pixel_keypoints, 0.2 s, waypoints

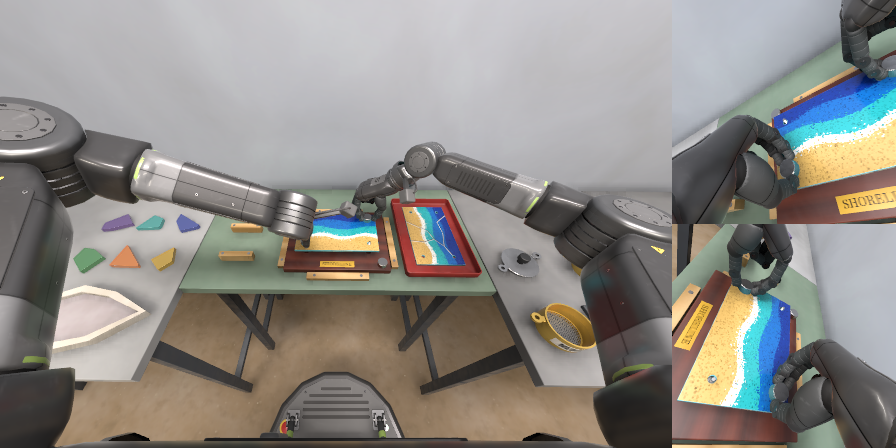R 90 -22 638, 2 67 75, -94 -24 23, 17, tips 14 30 124, 24 61 126, 7 62 125, -10 40 62, -21 39 57. L -81 38 584, 0 67 75, 23 73 -65, 18, tips 16 -30 124, 24 -62 125, 6 -63 125, -10 -40 61, -21 -39 55. Base. Head 0 46. Camera 527, 0 -66 -75

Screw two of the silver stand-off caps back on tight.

R536437498534490498527485499t503516496i498491497m500492497r500500497l500501498 L463470499467525508469515491t500486495i499507497m500507497r500499497l500500499 B500500500
